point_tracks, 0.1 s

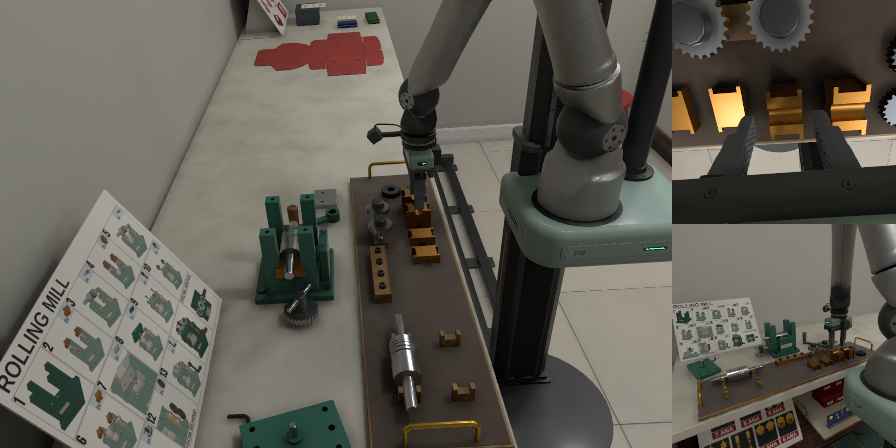R 171 -59 1199, 6 83 56, -3 -56 83, 50. Base. Camera 718, -7 -83 -56
0: (417.0, 143.6, 1.132)
1: (418.5, 203.8, 1.170)
2: (413.6, 186.8, 1.228)
base: (0.000, 0.000, 0.000)

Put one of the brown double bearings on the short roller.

0: (418.2, 143.8, 1.133)
1: (419.4, 203.9, 1.171)
2: (415.0, 186.9, 1.229)
